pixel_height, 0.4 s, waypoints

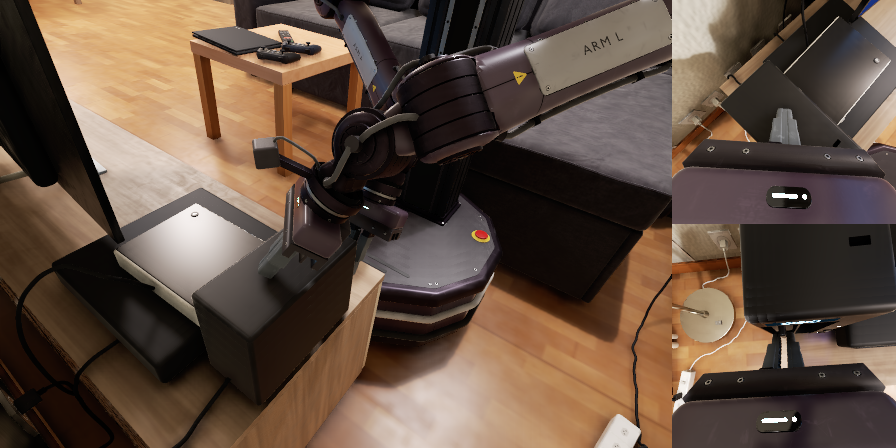R 47 445 432, -30 87 -40, -81 0 59, 8. L -63 348 331, -54 84 -3, -6 0 100, 0. Camera 531, 4 64 77, 100 -6 0

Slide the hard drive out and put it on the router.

R357254085500500500493 L269268177500500499501
